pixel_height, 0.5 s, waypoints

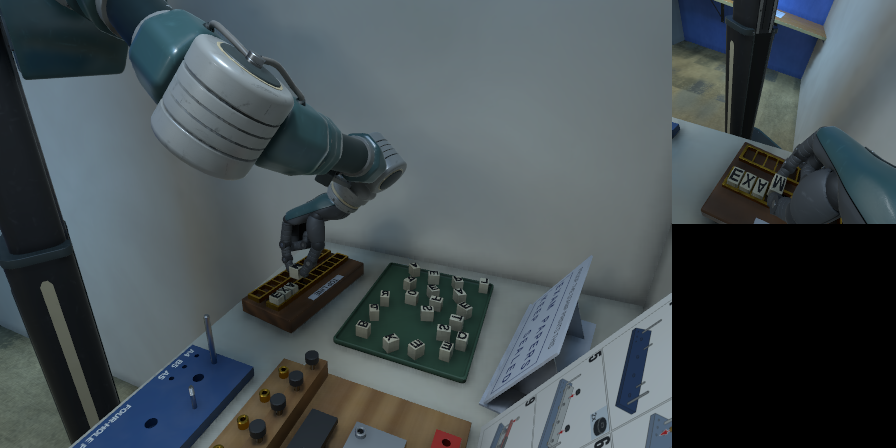R -72 367 635, -19 95 -26, -82 0 58, 7, tips 16 32 124, 16 62 125, 7 45 63, -11 43 56, -22 42 51. Base. Camera 439, -1 41 91, 100 2 0

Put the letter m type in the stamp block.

R298270063500501500493t501511497i501489496m500500500r500500500l500500500 B500500500
